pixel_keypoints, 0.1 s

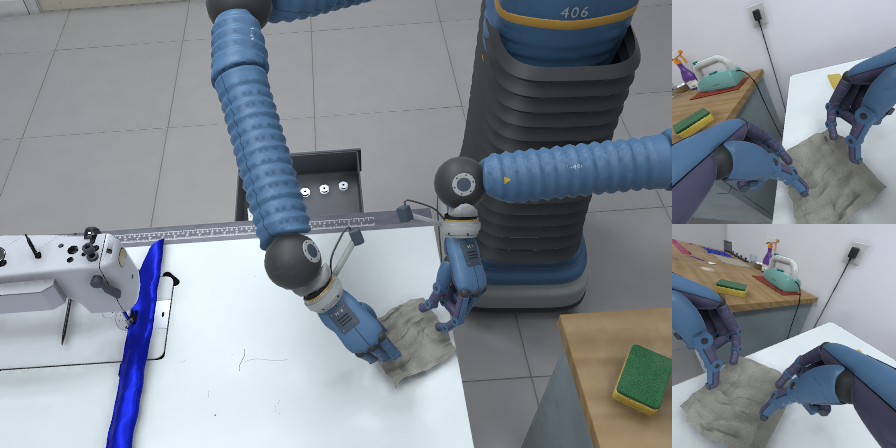R 84 194 1124, 42 38 82, 49 67 -56, 14, tips 16 20 144, 15 66 143, 6 34 81, -9 31 71. L 168 156 1150, -34 74 58, -48 -67 56, 15, tips 17 -20 144, 15 -65 142, 6 -34 81, -9 -31 71. Camera 1148, -5 -64 -77

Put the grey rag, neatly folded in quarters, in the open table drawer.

R520654510543668511555694508t499497499i500501500m500500500r500500500 L626572510590630510602657508t499503499i500500500m500500499r500501500
